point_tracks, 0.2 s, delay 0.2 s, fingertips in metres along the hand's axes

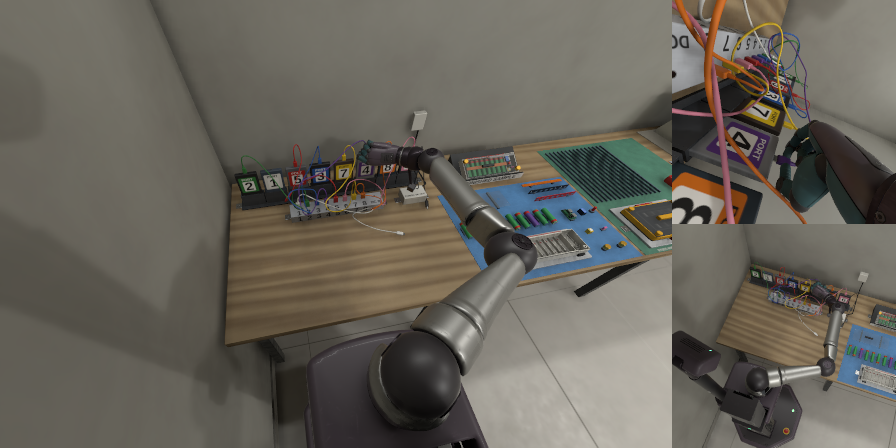R 103 -257 942, -39 -53 76, -92 25 -29, 0, tips 15 38 105, 18 58 107, 7 45 63, -10 43 56, -22 42 51. Base. Camera 759, 0 -61 -79
0: (382.2, 161.8, 0.851)
1: (366.9, 149.1, 0.945)
2: (361.8, 150.1, 0.939)
3 thumb: (0.015, 0.038, 0.105)
4 index: (0.018, 0.058, 0.107)
5 middle: (0.007, 0.045, 0.063)
6 ring: (-0.010, 0.043, 0.056)
7 little: (-0.022, 0.042, 0.051)
base: (0.000, 0.000, 0.000)

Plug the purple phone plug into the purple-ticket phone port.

0: (383.2, 163.7, 0.857)
1: (367.4, 149.9, 0.948)
2: (362.5, 150.5, 0.941)
3 thumb: (0.021, 0.058, 0.092)
4 index: (0.023, 0.038, 0.094)
5 middle: (0.007, 0.045, 0.062)
6 ring: (-0.011, 0.043, 0.056)
7 little: (-0.021, 0.042, 0.051)
